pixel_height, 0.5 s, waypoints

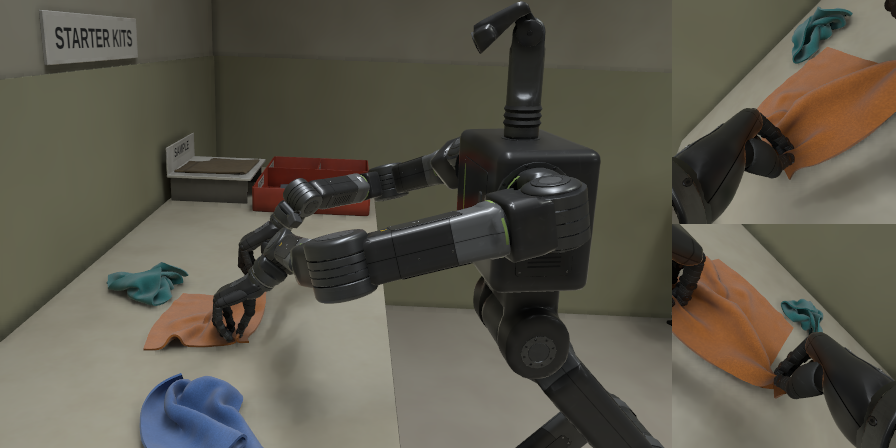R -173 548 1349, -2 100 0, -100 -2 -8, 0, tips 15 38 125, 20 50 126, 4 51 125, -13 47 122, -28 49 109. L -191 585 1141, -5 100 1, 99 5 -13, 1, tips 15 -35 124, 21 -50 126, 5 -52 126, -12 -47 122, -27 -49 109. Base. Camera 602, 1 29 96, 100 -4 0

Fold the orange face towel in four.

R254272062500501500500t504535482i499481491m501490495r500500500l500501500 L233328023499499500499t505465483i498520491m500511495r500500500l500500500 B500500500
